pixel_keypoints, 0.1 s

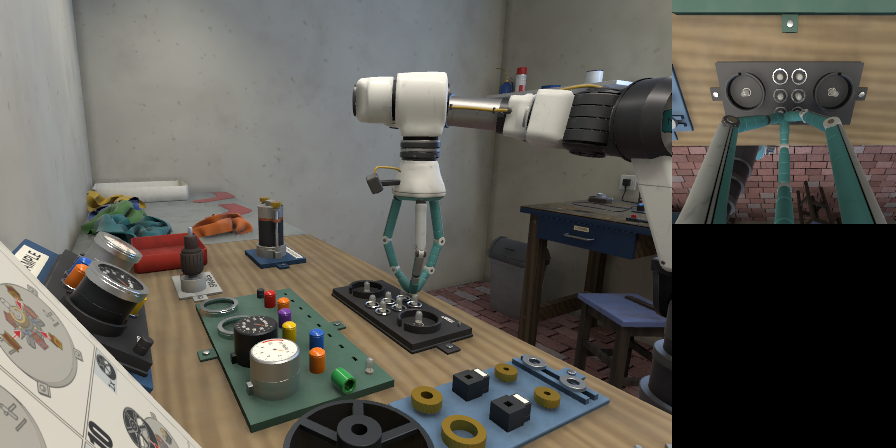R 125 100 657, -1 98 20, 4 -20 98, 0, tips 0 -5 199, 5 2 200, -4 3 200. Camera 1126, 1 -98 -20

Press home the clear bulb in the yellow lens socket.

R581501500578612499576605499t500506498i491495496m509494496
